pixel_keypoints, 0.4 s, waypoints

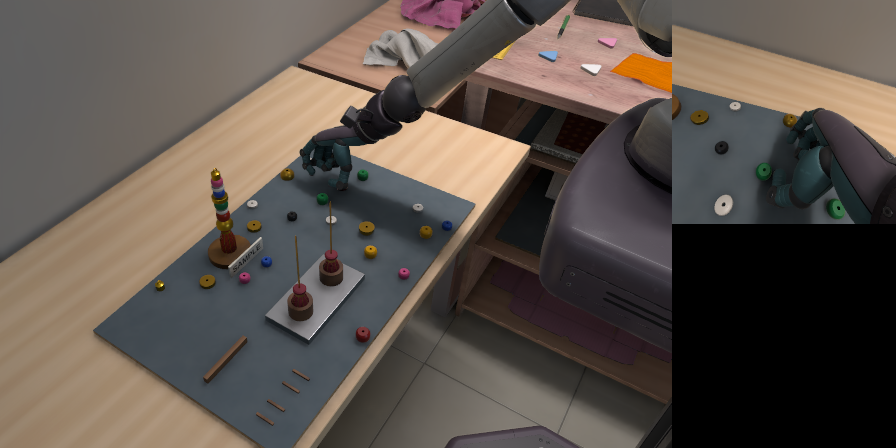R -29 -79 1130, -26 87 42, -73 -46 50, 23, tips 17 20 106, 16 73 108, 7 43 74, -10 40 66, -22 39 60. Base. Camera 1512, -1 -73 -68

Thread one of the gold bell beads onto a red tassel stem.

R462334526458427535445408540t499500501i500499500r500500500l500500500 B500500500
